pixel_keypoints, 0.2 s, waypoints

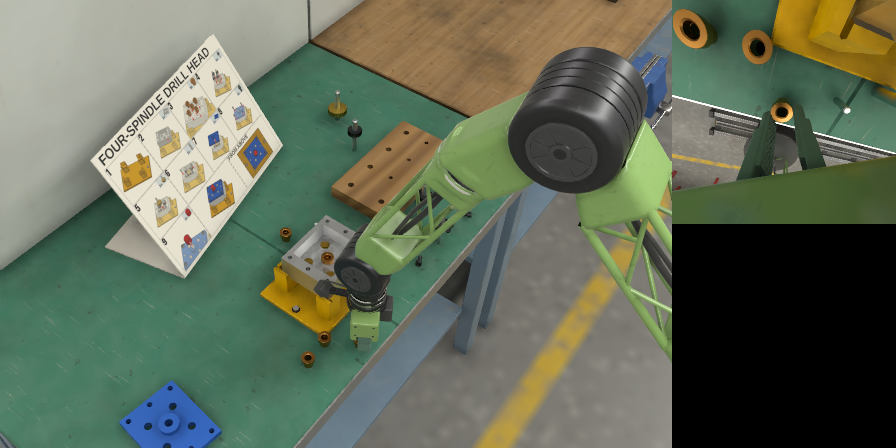R 52 215 1389, 0 66 75, 10 -75 65, 23. Base. Camera 1202, 0 -66 -75

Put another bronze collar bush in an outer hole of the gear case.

R529610494526679496528657492 B500500500
